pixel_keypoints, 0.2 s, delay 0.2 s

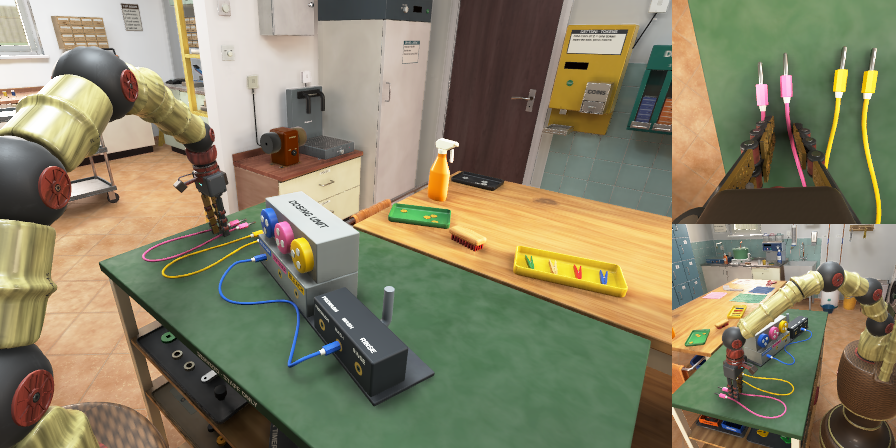R -337 10 1150, 8 85 51, 69 33 -65, 28. Base. Camera 531, 1 -90 -43

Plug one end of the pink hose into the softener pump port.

R384448507390499504397505509 B500500500
